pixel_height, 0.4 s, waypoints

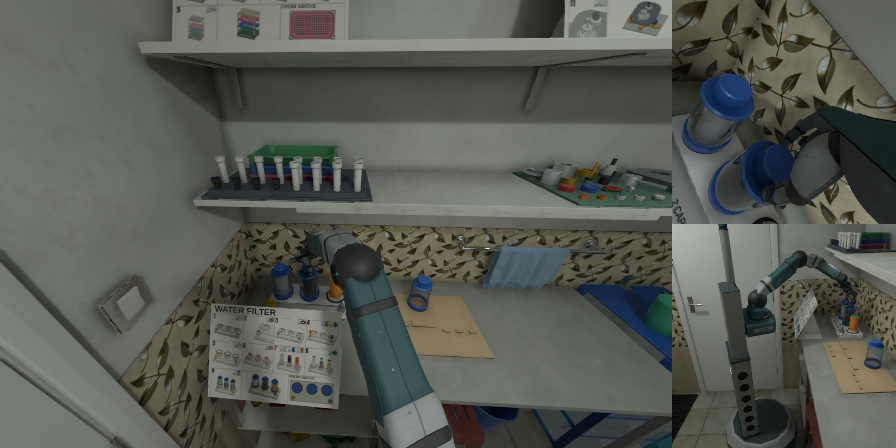R -123 650 736, 0 100 0, -34 0 94, 35, tips 10 12 125, 19 79 125, 7 45 70. Base. Camera 847, 0 50 86, 100 0 0

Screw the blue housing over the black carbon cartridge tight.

R306267198500500500481t483514499i516486499m500500500 B500500500
